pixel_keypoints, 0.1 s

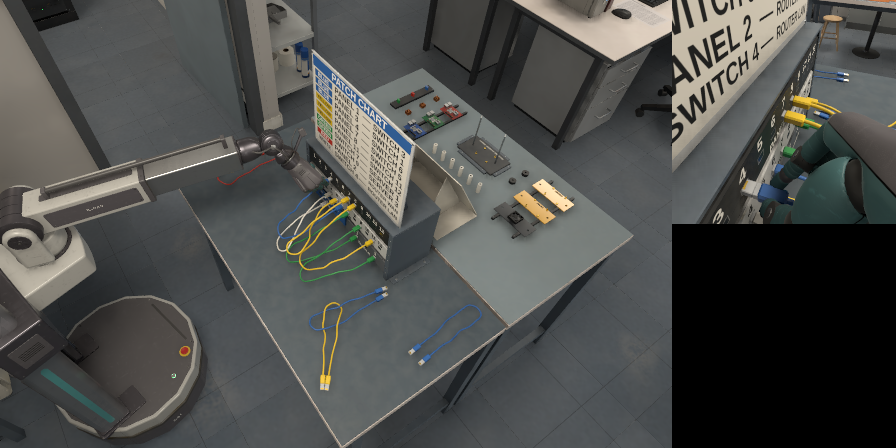R -42 -137 1582, 39 18 90, 57 73 -39, 0, tips 18 36 122, 20 59 122, 7 32 69, -8 29 64, -17 31 56. Base. Camera 1400, 0 -59 -80

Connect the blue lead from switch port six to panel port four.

R470420500485432500488438500t504526488i502473489m500500500r500500499l501500501 B500500500
